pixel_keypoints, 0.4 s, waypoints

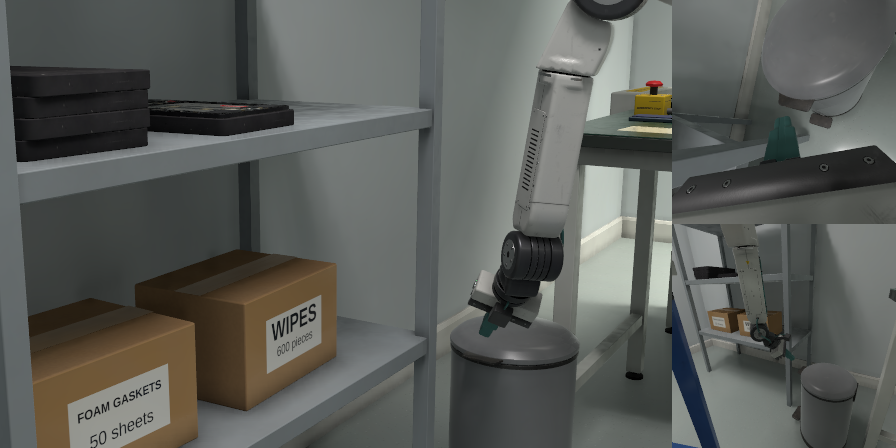R 268 186 1623, -19 60 77, 93 37 -6, 0. Camera 945, 0 -98 -21

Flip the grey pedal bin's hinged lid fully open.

R665632507636680507649689507
